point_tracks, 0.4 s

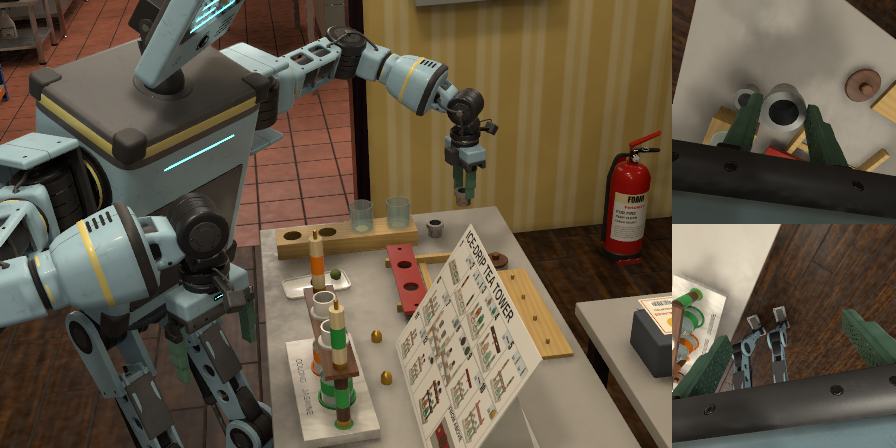R -170 184 1220, 5 88 48, -67 39 -63, 110. L 303 -82 2024, 6 87 49, 39 43 -82, 42. Base. Camera 1055, -6 -87 -48
0: (205.3, 281.1, 1.163)
1: (249.5, 330.6, 1.261)
2: (180.3, 374.7, 1.179)
10: (463.9, 141.8, 1.966)
11: (469.8, 193.6, 1.999)
12: (456.4, 183.1, 2.050)
base: (0.000, 0.000, 0.000)

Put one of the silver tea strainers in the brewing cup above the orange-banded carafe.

0: (205.2, 281.0, 1.163)
1: (249.4, 330.5, 1.262)
2: (180.2, 374.6, 1.180)
10: (456.7, 145.1, 1.864)
11: (460.1, 199.7, 1.897)
12: (451.6, 188.9, 1.946)
